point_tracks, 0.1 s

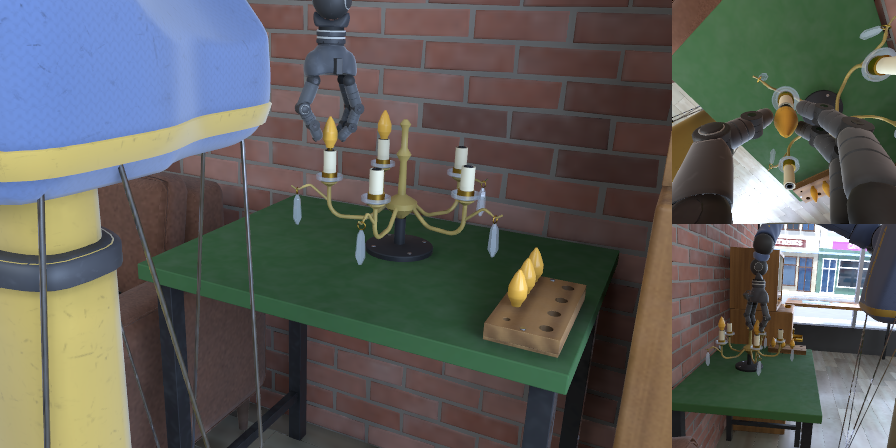R -15 -199 1423, -3 95 31, 92 -9 38, 29, tips 0 -26 177, 15 25 178, -15 25 178. Base. Camera 520, 2 -95 -32
0: (329.2, 71.9, 1.386)
1: (317.0, 130.0, 1.414)
2: (338.3, 129.0, 1.432)
3: (0.000, -0.026, 0.177)
4: (0.015, 0.025, 0.178)
5: (-0.015, 0.025, 0.178)
base: (0.000, 0.000, 0.000)

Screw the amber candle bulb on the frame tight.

0: (329.4, 71.8, 1.386)
1: (319.1, 129.7, 1.418)
2: (336.9, 129.1, 1.430)
3: (0.000, -0.020, 0.177)
4: (0.015, 0.020, 0.178)
5: (-0.015, 0.020, 0.178)
